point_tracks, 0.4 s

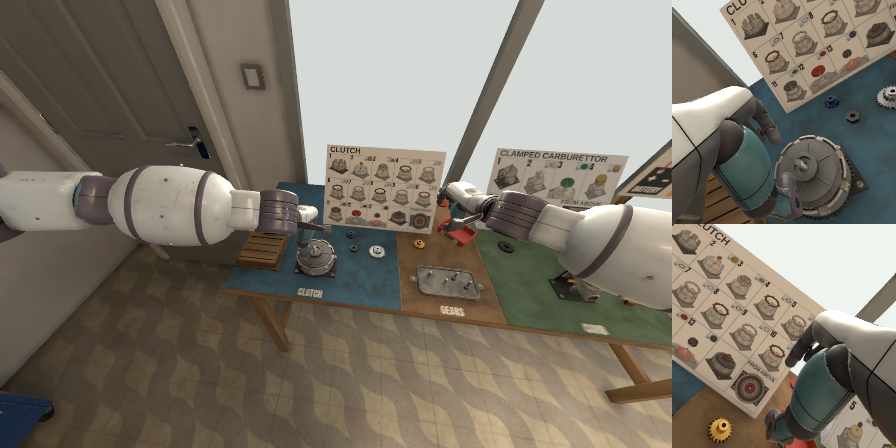R 336 -34 698, 0 40 92, -3 -92 40, 44, tips 22 15 150, 21 104 154, 9 54 93. L -80 54 684, 2 70 71, -11 71 -70, 28, tips 24 -25 134, 25 -91 135, 8 -55 81. Base. Head 6 46. Camera 648, 0 -70 -72
0: (462.9, 191.9, 0.588)
1: (445.1, 221.5, 0.685)
2: (440.6, 203.0, 0.710)
3: (0.022, 0.015, 0.150)
4: (0.021, 0.104, 0.154)
5: (0.009, 0.054, 0.093)
10: (304.3, 211.7, 0.598)
11: (307.2, 246.8, 0.667)
12: (310.2, 234.8, 0.700)
13: (0.024, -0.025, 0.134)
14: (0.025, -0.091, 0.135)
15: (0.008, -0.055, 0.081)
base: (0.000, 0.000, 0.000)
head: (0.109, 0.799)

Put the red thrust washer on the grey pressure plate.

0: (478.4, 183.9, 0.657)
1: (460.7, 212.8, 0.750)
2: (455.2, 200.6, 0.774)
3: (0.024, 0.024, 0.134)
4: (0.024, 0.093, 0.136)
10: (270.8, 202.7, 0.570)
11: (279.2, 236.4, 0.652)
12: (283.4, 222.1, 0.682)
13: (0.024, -0.022, 0.135)
14: (0.024, -0.094, 0.137)
15: (0.008, -0.055, 0.093)
head: (0.107, 0.799)
